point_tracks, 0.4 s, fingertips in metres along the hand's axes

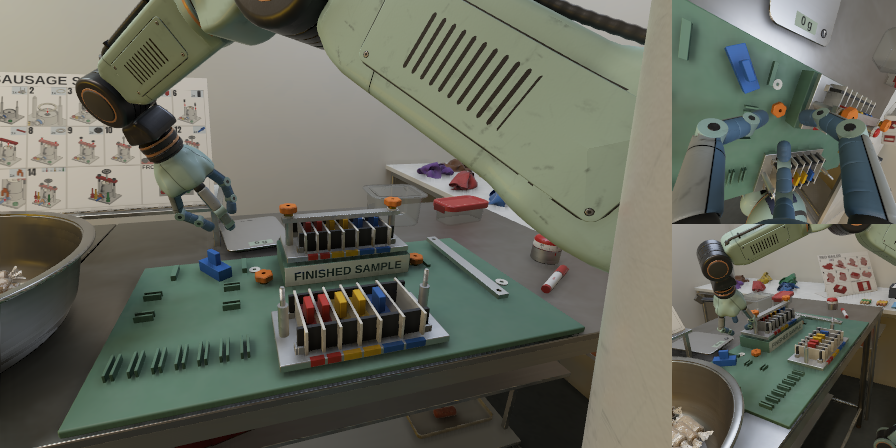R -212 -10 629, 37 69 63, 91 -40 -10, 41, tips 0 -29 146, 24 14 146, -24 14 146. Base. Camera 1225, 2 -94 -35
0: (179.2, 166.3, 0.554)
1: (207.0, 223.8, 0.632)
2: (235.6, 210.9, 0.626)
3 thumb: (0.000, -0.029, 0.146)
4 index: (0.024, 0.014, 0.146)
5 middle: (-0.024, 0.014, 0.146)
base: (0.000, 0.000, 0.000)

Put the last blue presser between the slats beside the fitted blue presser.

0: (168.6, 189.8, 0.601)
1: (195.9, 234.8, 0.692)
2: (220.6, 230.3, 0.673)
4 index: (0.025, 0.014, 0.146)
